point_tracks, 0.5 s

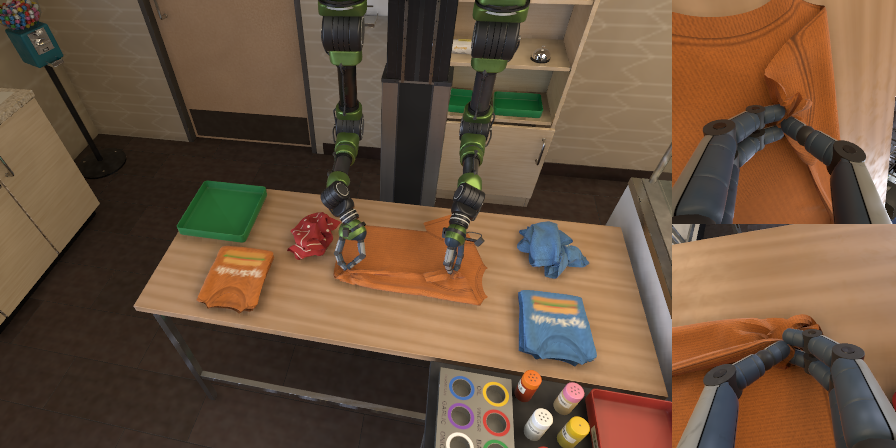R 40 136 1454, -11 99 5, -97 -12 23, 0, tips 0 -3 140, 12 7 144, -12 8 145. L 362 145 1417, -5 94 34, -57 25 -78, 0, tips 0 5 141, 12 -7 144, -12 -7 144. Base. Camera 1190, -6 -68 -73
0: (351.8, 228.4, 1.448)
1: (350.5, 265.6, 1.452)
2: (344.5, 264.7, 1.456)
3: (0.000, -0.003, 0.140)
4: (0.012, 0.007, 0.144)
5: (-0.012, 0.008, 0.145)
10: (455.0, 233.5, 1.376)
11: (448.6, 270.0, 1.409)
12: (450.9, 267.9, 1.424)
13: (0.000, 0.005, 0.141)
14: (0.012, -0.007, 0.144)
15: (-0.012, -0.007, 0.144)
base: (0.000, 0.000, 0.000)

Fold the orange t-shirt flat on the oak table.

0: (351.6, 225.1, 1.460)
1: (350.3, 262.0, 1.464)
2: (344.4, 261.2, 1.468)
3: (0.000, 0.015, 0.130)
4: (0.012, -0.011, 0.135)
5: (-0.012, -0.012, 0.135)
10: (455.0, 233.2, 1.376)
11: (448.5, 269.7, 1.409)
12: (450.8, 267.6, 1.425)
13: (0.000, -0.016, 0.128)
14: (0.012, 0.011, 0.135)
15: (-0.012, 0.011, 0.135)
